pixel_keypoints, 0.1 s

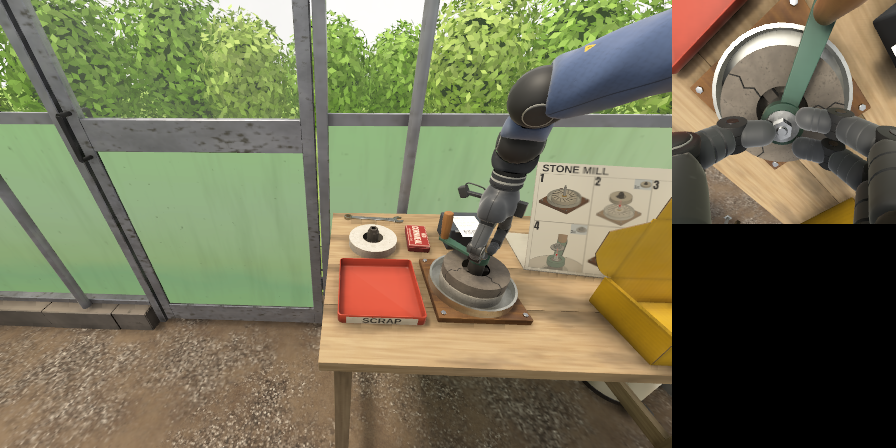R 344 71 651, 1 84 54, 70 -39 60, 16, tips 0 -19 158, 15 19 160, -15 19 160. Base. Head 7 32. Camera 1332, 0 -84 -54

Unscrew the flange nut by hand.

R658476499641545506645540492t500502500i500497499m500497499 B500500500
